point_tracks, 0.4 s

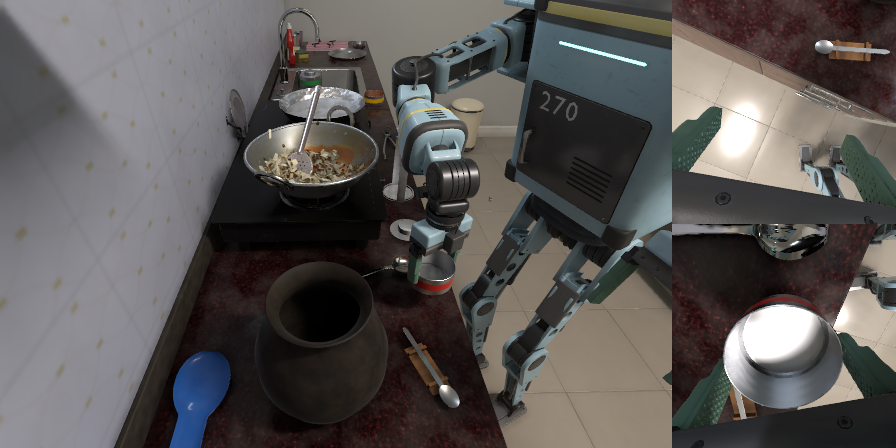R 199 89 753, 1 79 62, 86 -32 39, 93. L 378 136 465, -33 78 53, -21 -61 76, 110. Base. Camera 1453, -1 -78 -62
0: (442.0, 219.9, 0.679)
1: (410.5, 276.4, 0.731)
2: (452.0, 256.4, 0.776)
10: (717.1, 261.8, 0.401)
11: (595.1, 292.1, 0.514)
12: (681.7, 378.2, 0.415)
base: (0.000, 0.000, 0.000)

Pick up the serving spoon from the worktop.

0: (438.1, 187.2, 0.673)
1: (407.9, 246.2, 0.726)
2: (447.5, 228.4, 0.769)
10: (717.2, 261.6, 0.401)
11: (595.2, 291.9, 0.514)
12: (681.8, 378.1, 0.415)
